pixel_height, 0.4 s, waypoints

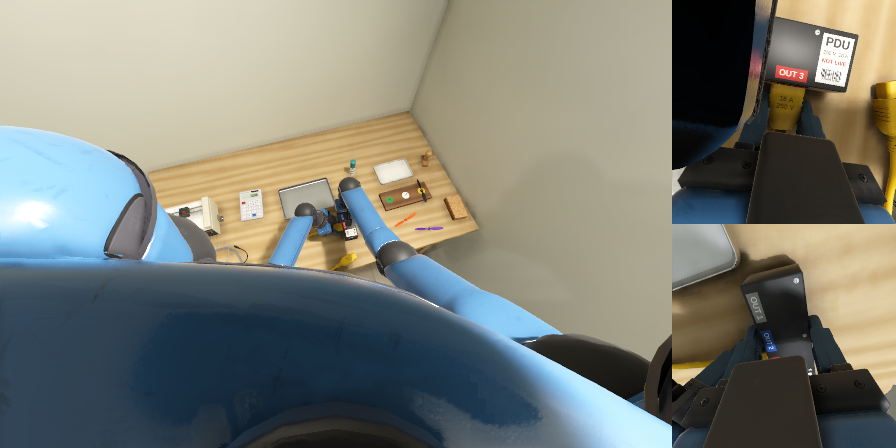R 45 877 404, 0 100 0, 98 0 19, 57. L -2 892 351, 46 88 10, 21 0 -98, 35. Camera 920, 0 92 39, 100 0 0

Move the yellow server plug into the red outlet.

R344215042500498499489 L333228028501501498465
